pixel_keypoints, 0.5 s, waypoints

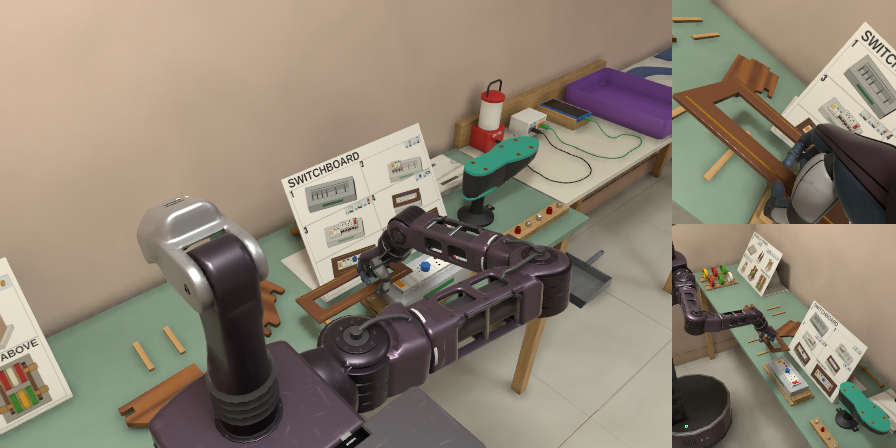R 79 134 1166, 8 88 46, -60 -33 73, 11, tips 15 23 91, 14 56 92, 5 38 52, -8 36 47, -18 35 43. Base. Camera 1713, -2 -80 -60

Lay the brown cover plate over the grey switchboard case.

R598481565602557566595551558t501522486i505479486m500500500r500500500l500500500 B500500500
